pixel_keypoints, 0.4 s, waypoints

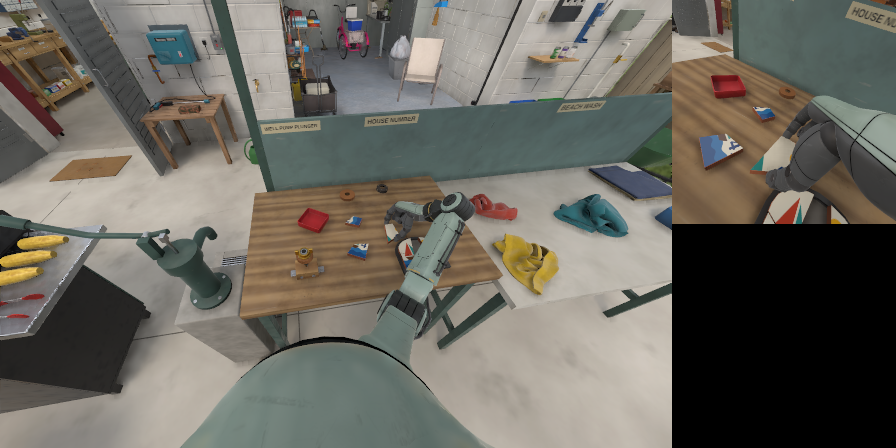R 214 19 856, -34 68 65, -31 -73 61, 42, tips 19 14 149, 19 95 150, 8 54 76, -13 52 67. Base. Camera 739, 0 -67 -74

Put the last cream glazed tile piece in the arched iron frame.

R598485496581525502576511491t501517498i502483498m500499500r500500500 B500500500
